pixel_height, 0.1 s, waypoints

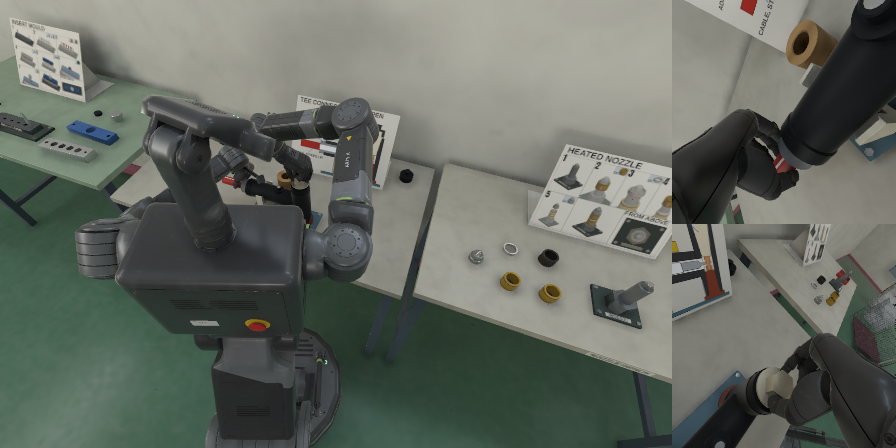R -96 768 782, 0 100 1, 100 0 -9, 19, tips 16 24 124, 15 69 125, 7 45 62, -10 43 56, -22 42 51. L -335 883 870, -46 89 -1, -36 -20 -91, 23, tips 15 -27 124, 21 -64 125, 4 -66 125, -13 -61 121, -27 -62 110. Base. Camera 996, 2 79 61, 100 -3 0

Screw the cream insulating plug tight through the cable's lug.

R299178228498523500485t503531489i505470489m500500500r499500500l500500500 L238182112498500500485t500474491i499518493m500507498r500503499l500500500 B500500501
